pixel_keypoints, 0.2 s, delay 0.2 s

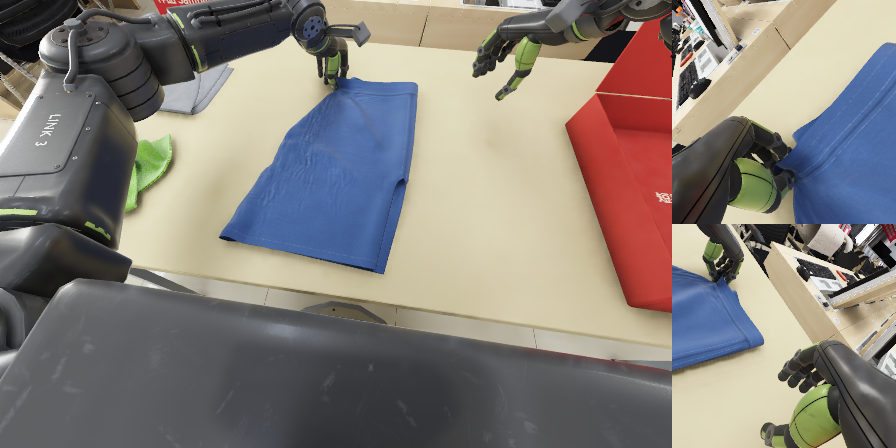R 289 -267 482, -3 39 92, -40 -85 35, 50, tips 15 14 125, 21 79 126, 4 79 125, -13 80 122, -28 82 109. L -2 -340 635, 1 45 89, -38 83 -42, 0, tips 16 -46 120, 25 -57 124, 4 -59 123, -12 -55 121, -27 -57 109. Base. Head 9 63. Camera 427, 0 -45 -89

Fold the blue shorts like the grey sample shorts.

R701173500666306498641267502t500500500i500500500m500500500r500500500l500500500 L498215506497299504500291504t503476486i494518493m501507497r500500500l500500500 B500500500
